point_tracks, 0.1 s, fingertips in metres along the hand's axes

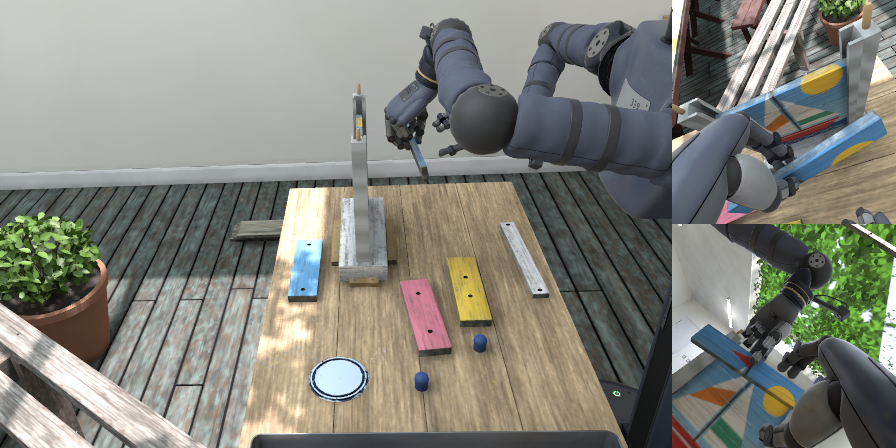R 227 -181 1307, -93 37 -2, -24 -62 -75, 61, tips 15 8 124, 24 84 125, 7 85 125, -10 40 62, -22 39 56. L 150 -168 1238, 24 71 67, 95 -30 -3, 7, tips 14 -34 124, 24 -55 126, 6 -56 125, -10 -42 56, -22 -41 51. Base. Camera 779, -5 -85 -53
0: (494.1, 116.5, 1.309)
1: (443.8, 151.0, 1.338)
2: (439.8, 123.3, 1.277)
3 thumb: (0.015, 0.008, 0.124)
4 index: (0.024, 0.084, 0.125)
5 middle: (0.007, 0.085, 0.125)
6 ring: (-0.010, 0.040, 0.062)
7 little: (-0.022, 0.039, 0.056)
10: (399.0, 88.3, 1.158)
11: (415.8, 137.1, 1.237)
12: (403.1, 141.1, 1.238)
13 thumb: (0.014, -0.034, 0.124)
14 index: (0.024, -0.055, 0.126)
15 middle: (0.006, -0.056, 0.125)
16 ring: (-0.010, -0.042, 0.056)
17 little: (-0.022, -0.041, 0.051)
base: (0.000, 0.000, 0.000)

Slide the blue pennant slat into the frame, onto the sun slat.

0: (493.5, 116.6, 1.309)
1: (443.3, 151.0, 1.338)
2: (439.3, 123.4, 1.277)
6 ring: (-0.010, 0.040, 0.065)
7 little: (-0.021, 0.039, 0.059)
10: (382.1, 57.7, 1.144)
11: (397.7, 113.7, 1.213)
12: (387.7, 116.1, 1.214)
13 thumb: (0.017, -0.054, 0.117)
14 index: (0.021, -0.043, 0.121)
15 middle: (0.005, -0.047, 0.121)
17 little: (-0.021, -0.041, 0.051)
